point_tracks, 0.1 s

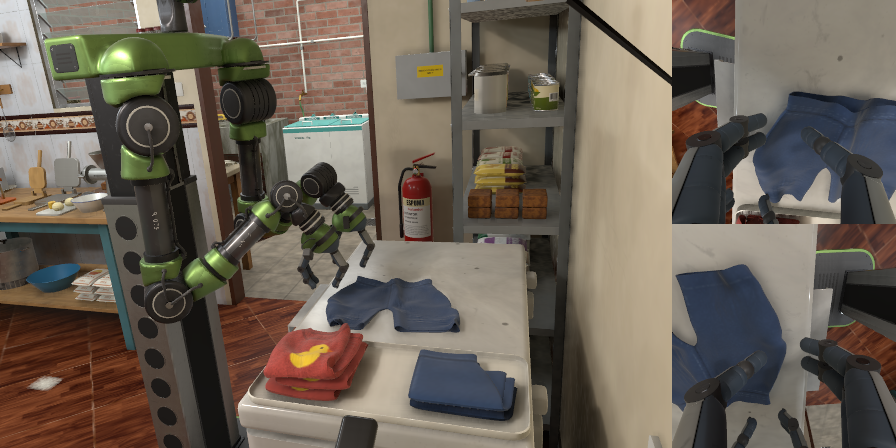R -28 140 1282, 8 90 42, -96 -3 26, 36, tips 0 -28 145, 12 26 146, -12 26 147. L 44 101 1392, 8 97 22, 97 -3 -23, 37, tips 0 27 145, 12 -27 146, -12 -27 146. Base. Camera 598, -9 -95 -30
0: (318.8, 236.5, 1.231)
1: (334.6, 281.1, 1.274)
2: (312.6, 279.6, 1.289)
3: (0.000, -0.028, 0.145)
4: (0.012, 0.026, 0.146)
5: (-0.012, 0.026, 0.147)
10: (347.9, 217.0, 1.365)
11: (362.0, 261.0, 1.386)
12: (340.9, 261.3, 1.399)
13: (0.000, 0.027, 0.145)
14: (0.012, -0.027, 0.146)
15: (-0.012, -0.027, 0.146)
base: (0.000, 0.000, 0.000)

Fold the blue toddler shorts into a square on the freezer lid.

0: (318.9, 238.5, 1.234)
1: (333.2, 282.6, 1.278)
2: (315.9, 281.8, 1.290)
3: (0.000, -0.017, 0.142)
4: (0.012, 0.018, 0.144)
5: (-0.012, 0.018, 0.145)
10: (348.9, 218.7, 1.367)
11: (361.2, 262.7, 1.387)
12: (343.7, 262.9, 1.398)
13: (0.000, 0.020, 0.143)
14: (0.012, -0.022, 0.145)
15: (-0.012, -0.022, 0.145)
